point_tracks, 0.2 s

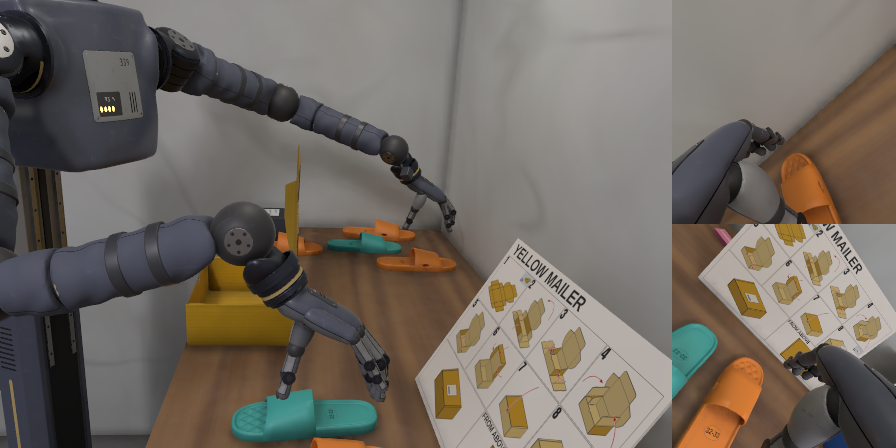R -8 201 693, -2 99 14, 99 -1 16, 96, tips 15 -10 124, 21 103 125, 4 103 125, -12 104 122, -28 102 103. L 237 6 1450, -5 91 41, -100 -3 -6, 96, tips 15 9 124, 21 -103 125, 4 -104 125, -12 -104 122, -28 -102 103. Base. Camera 529, 4 -96 -28
0: (330.3, 291.4, 0.676)
1: (281.5, 388.4, 0.684)
2: (374.4, 383.5, 0.703)
3: (0.015, -0.010, 0.124)
4: (0.021, 0.103, 0.125)
5: (0.004, 0.103, 0.125)
6: (-0.012, 0.104, 0.122)
7: (-0.028, 0.102, 0.103)
10: (432.3, 181.4, 1.401)
11: (404.5, 224.5, 1.447)
12: (448.9, 225.8, 1.453)
13: (0.015, 0.009, 0.124)
14: (0.021, -0.103, 0.125)
15: (0.004, -0.104, 0.125)
16: (-0.012, -0.104, 0.122)
17: (-0.028, -0.102, 0.103)
base: (0.000, 0.000, 0.000)

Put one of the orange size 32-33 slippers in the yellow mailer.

0: (330.9, 292.1, 0.676)
1: (282.3, 389.0, 0.683)
2: (374.9, 384.2, 0.702)
6: (-0.012, 0.104, 0.121)
7: (-0.028, 0.103, 0.104)
10: (432.9, 181.2, 1.414)
11: (405.3, 224.0, 1.460)
12: (449.3, 225.3, 1.466)
14: (0.021, -0.104, 0.125)
15: (0.004, -0.103, 0.125)
17: (-0.028, -0.103, 0.104)
